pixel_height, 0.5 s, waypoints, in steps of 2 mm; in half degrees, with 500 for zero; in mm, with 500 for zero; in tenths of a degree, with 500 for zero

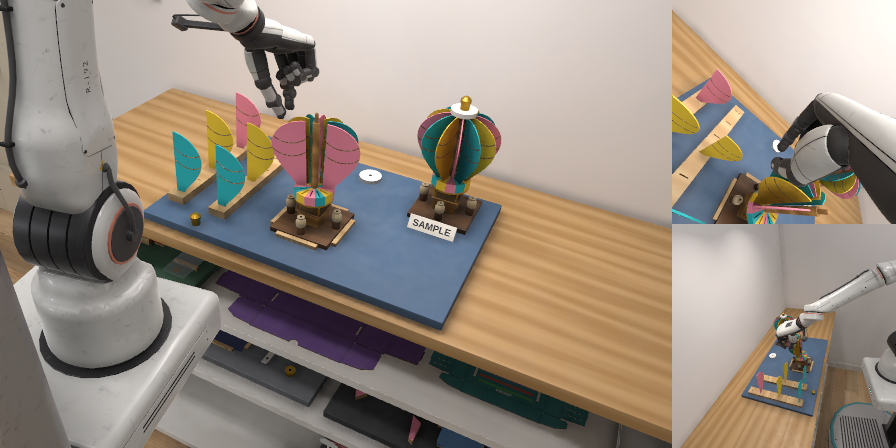R -76 517 1099, 22 97 -4, 45 -7 89, 2, tips 21 49 176, 22 84 178, 9 62 105, -14 57 94, -31 56 85. Base. Camera 1613, 3 59 81, 100 -5 0

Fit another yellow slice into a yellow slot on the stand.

R264121523502506497501t500500500i500500500m500500499r500500500l501500499 B500500500
